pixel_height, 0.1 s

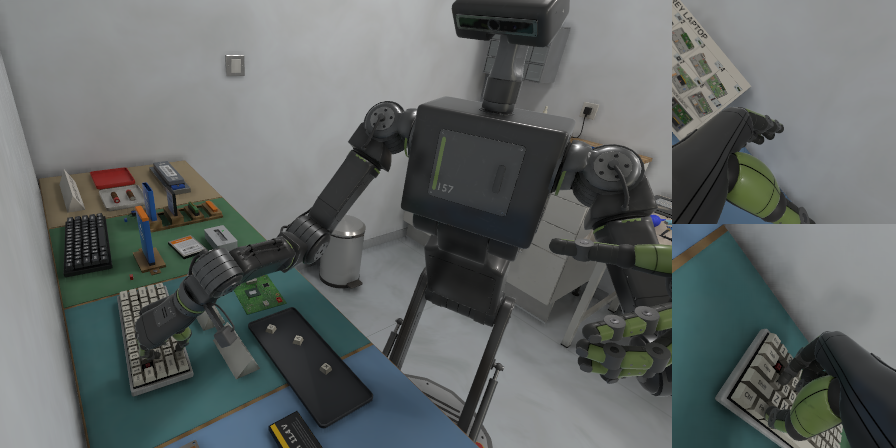R -274 588 566, -14 92 37, -87 7 -49, 15, tips 14 24 125, 15 65 124, 6 44 74, -10 40 66, -22 39 59. L 232 200 294, -96 17 22, 20 -14 97, 96, tips 15 12 123, 21 -106 124, 4 -106 125, -13 -107 122, -28 -104 102. Base. Camera 633, 4 46 89, 100 -8 0

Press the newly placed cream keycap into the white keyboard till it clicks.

R169349042502500496504t500500500i500508503m500500500r500500500l500500500 L576287433500500500500 B500500500
